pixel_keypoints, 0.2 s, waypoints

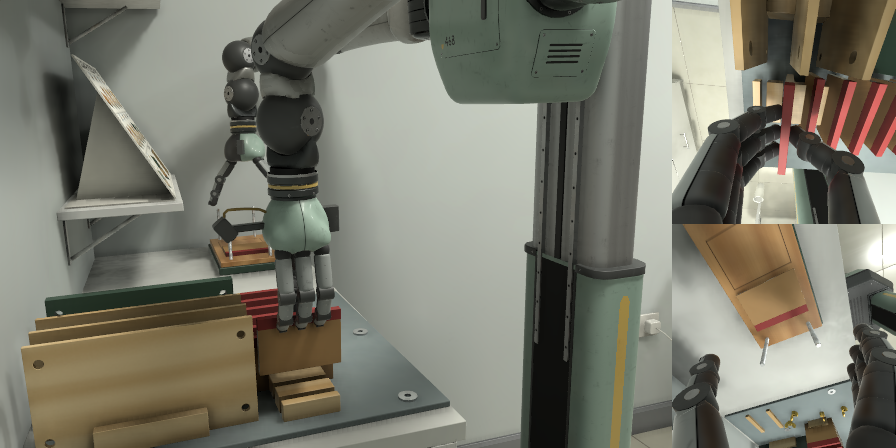R -202 -58 1340, 4 99 12, 100 -3 -3, 126, tips 0 -79 143, 23 77 145, 0 77 145, -23 77 145. L -45 110 723, 3 98 21, -31 -19 93, 3, tips 0 12 144, 23 -9 146, 0 -9 146, -23 -9 146. Base. Camera 1236, -3 -98 -21

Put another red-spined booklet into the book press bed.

R409377480385461493442454453t500494497i500505498m500505497r500505498 L466436494468578492472584498t500477487i500512495m500512495r500512495 B500500500
